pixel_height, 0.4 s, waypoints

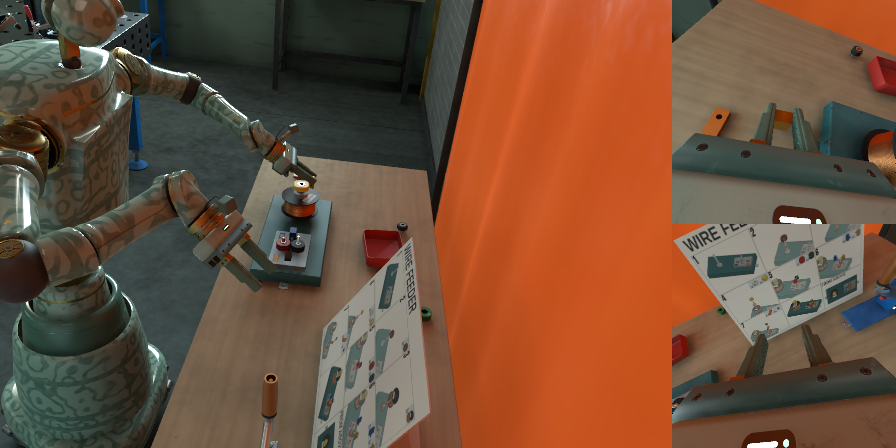R -71 669 850, 76 59 -26, -33 1 -94, 48. L 8 832 1536, 82 58 2, 4 -2 -100, 23. Base. Camera 886, 5 54 84, 100 -9 0

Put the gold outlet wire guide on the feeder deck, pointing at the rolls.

R261274217 L290171097500501499477 B500500500
